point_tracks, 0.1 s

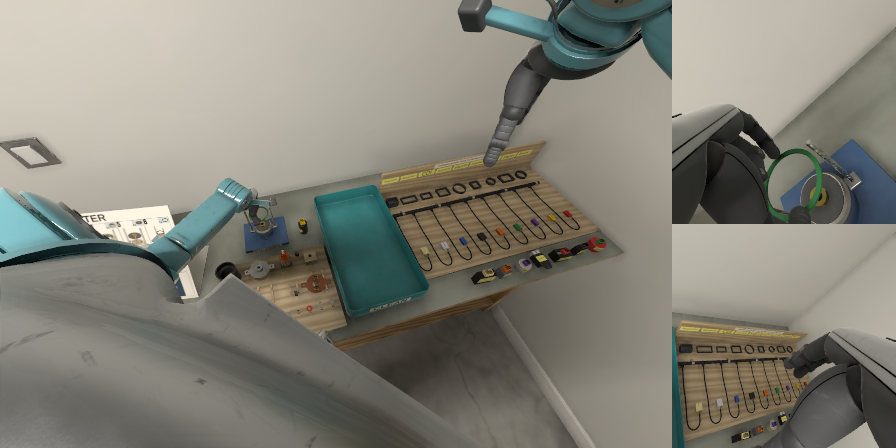R 225 -122 351, 0 61 79, 55 -66 51, 96, tips 15 -12 123, 21 106 124, 4 106 125. L -256 -33 854, 4 61 79, 26 76 -60, 36, tips 15 -12 111, 15 -81 111, 6 -44 67. Base. Camera 782, 0 -61 -79
0: (563.3, 25.4, 0.256)
1: (490.9, 155.7, 0.322)
2: (510.1, 113.6, 0.381)
3: (0.015, -0.012, 0.123)
4: (0.021, 0.106, 0.124)
5: (0.004, 0.106, 0.125)
10: (246.0, 186.6, 0.759)
11: (257.9, 219.2, 0.837)
12: (256.5, 206.8, 0.871)
13: (0.015, -0.012, 0.111)
14: (0.015, -0.081, 0.111)
15: (0.006, -0.044, 0.067)
base: (0.000, 0.000, 0.000)

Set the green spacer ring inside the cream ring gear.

0: (563.4, 25.4, 0.256)
1: (491.0, 155.6, 0.322)
2: (510.1, 113.6, 0.381)
10: (249.4, 194.8, 0.786)
11: (260.4, 223.9, 0.869)
12: (259.3, 215.0, 0.894)
13: (0.015, -0.016, 0.110)
14: (0.016, -0.076, 0.110)
